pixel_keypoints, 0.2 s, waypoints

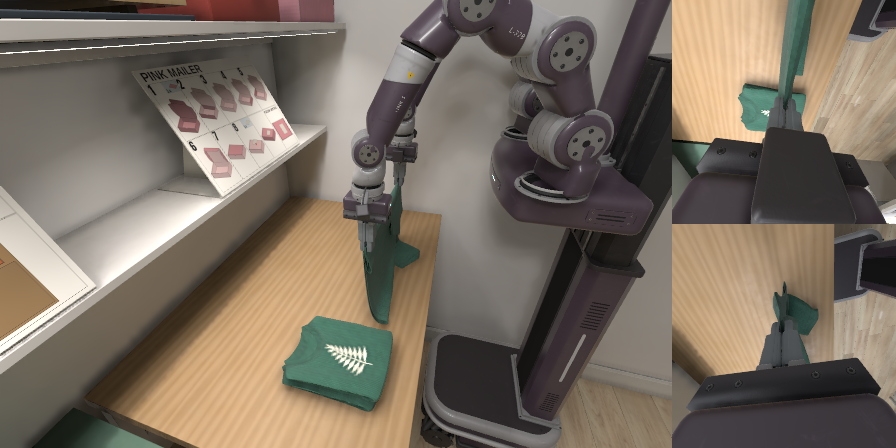R 204 -139 1041, 4 86 52, 93 16 -34, 5. L 72 46 737, 5 86 51, 93 15 -33, 5. Base. Camera 1410, -4 -86 -52

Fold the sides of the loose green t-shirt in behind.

R553393525547445525556446522 L516474535523543532511539534
